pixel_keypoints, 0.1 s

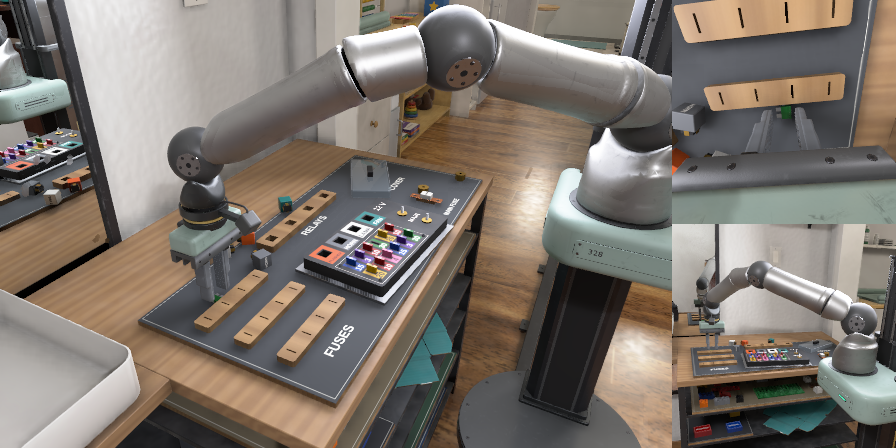R -192 100 810, -1 87 49, -47 43 -77, 26. Base. Camera 521, 0 -87 -49

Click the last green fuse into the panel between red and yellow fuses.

R371502506389588506370611506 B500500500
